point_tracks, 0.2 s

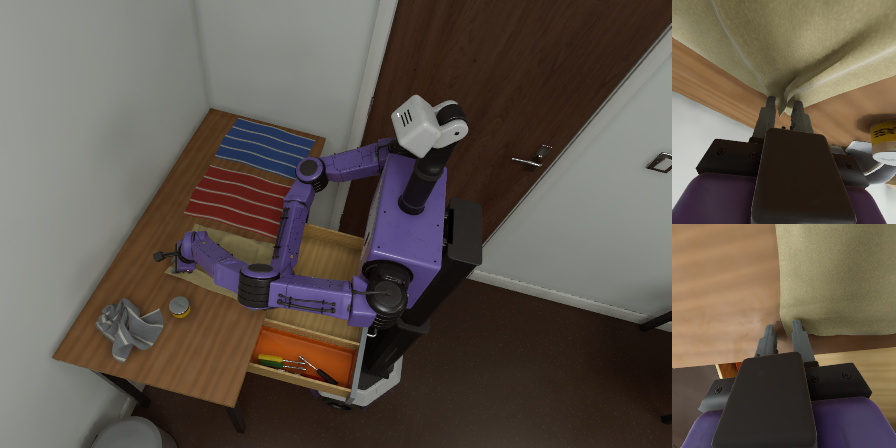R -261 253 1281, -51 49 71, 20 -74 64, 25. L -526 138 1314, -58 37 73, 14 92 -36, 25. Base. Camera 1365, 14 -56 -82
0: (268.0, 287.9, 1.195)
1: (251.3, 307.8, 1.266)
2: (255.9, 295.8, 1.295)
10: (186.6, 253.3, 1.227)
11: (175.5, 271.5, 1.306)
12: (175.5, 258.4, 1.322)
base: (0.000, 0.000, 0.000)

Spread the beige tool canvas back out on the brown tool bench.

0: (266.4, 292.7, 1.186)
1: (249.6, 312.4, 1.257)
2: (254.3, 300.2, 1.286)
10: (183.5, 258.7, 1.218)
11: (172.4, 276.8, 1.297)
12: (172.5, 263.5, 1.313)
